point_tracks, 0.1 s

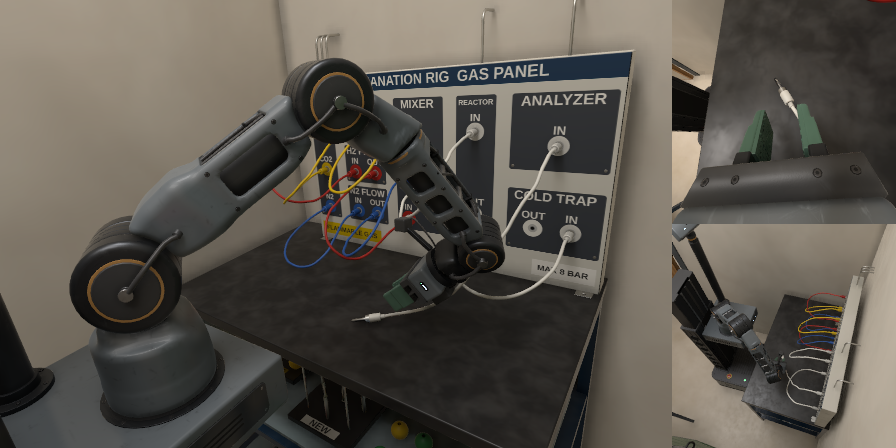R 117 131 786, -59 53 60, 49 -36 80, 32. Base. Camera 485, -10 -93 -35
0: (446.4, 263.0, 0.714)
1: (392.6, 300.5, 0.765)
2: (402.9, 286.7, 0.807)
base: (0.000, 0.000, 0.000)

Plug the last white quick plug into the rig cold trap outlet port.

0: (443.9, 263.7, 0.726)
1: (391.1, 302.0, 0.774)
2: (400.6, 288.2, 0.817)
